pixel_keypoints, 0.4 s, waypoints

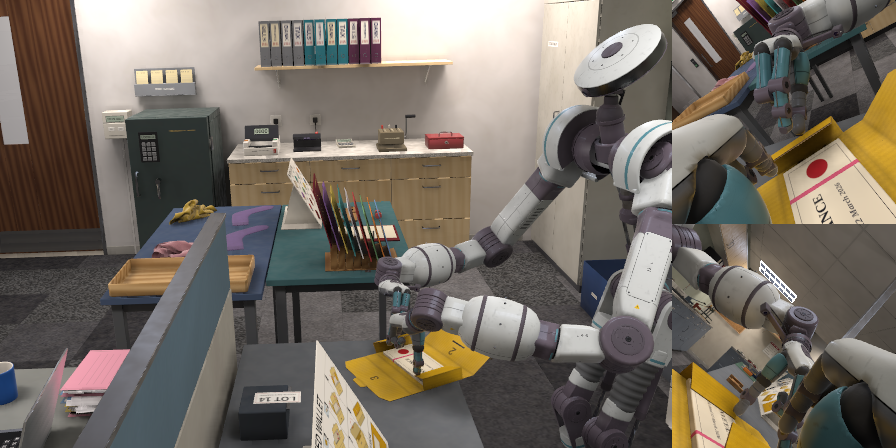R 180 297 1945, -11 87 -49, 12 -48 -87, 16, tips 21 32 153, 23 83 155, 8 54 93. L 183 356 1832, -6 90 44, 45 42 -79, 80, tips 23 9 151, 21 -128 153, 9 -54 93. Base. Camera 1714, -3 -96 -28

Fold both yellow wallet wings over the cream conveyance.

R559597522553651513555645519t500500500i500500500m500500500 L573642494575709502557677496t503500500i500498500m500500499 B500500500
